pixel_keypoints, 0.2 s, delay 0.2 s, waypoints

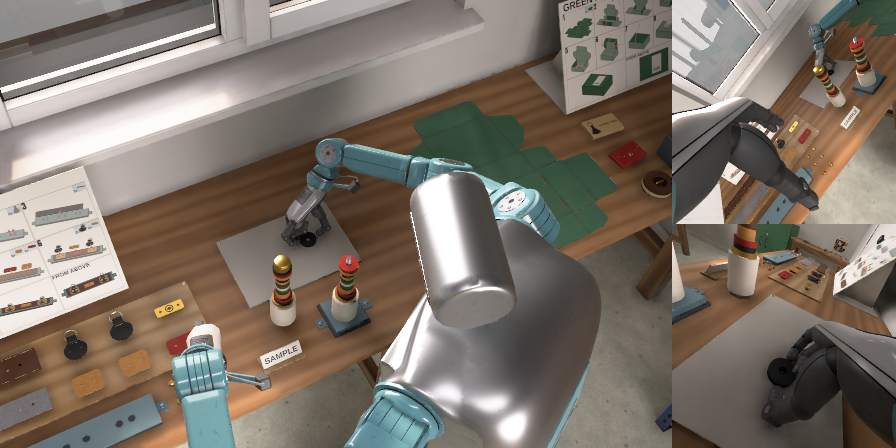R -65 40 1889, 13 81 58, -88 36 -31, 28, tips 16 17 107, 16 76 108, 6 44 74. L -201 237 1306, -5 59 81, 22 79 -57, 96, tips 15 12 123, 21 -106 124, 4 -106 125. Base. Camera 1558, 4 -59 -81

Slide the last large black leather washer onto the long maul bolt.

R464461500479519500465529501t500506500i500493500 L370662500 B500500500
